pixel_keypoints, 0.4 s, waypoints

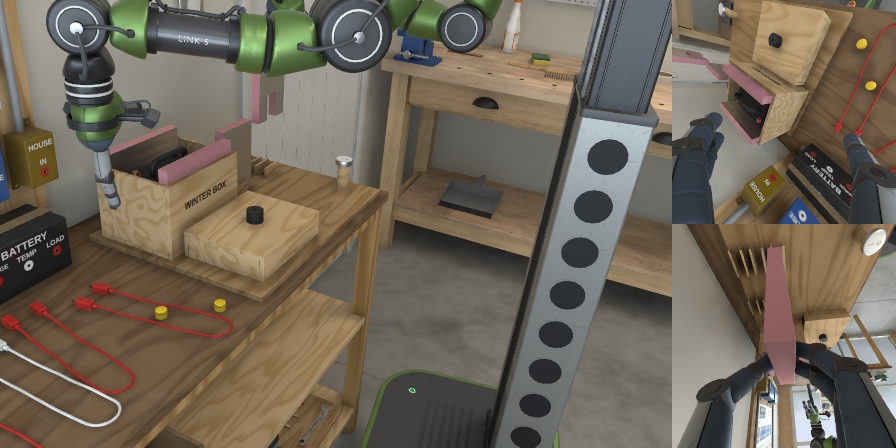R -150 -394 1420, -31 95 -8, 90 26 -36, 15, tips 0 -16 145, 12 16 147, -12 16 146. L -322 -104 960, 3 38 92, -14 92 -37, 126, tips 0 75 145, 12 -74 147, -12 -74 147. Base. Camera 642, 7 -88 -47

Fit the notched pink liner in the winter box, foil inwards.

R447154484423223487430226489t500512495i500489496m500491497 L261328497 B500500500
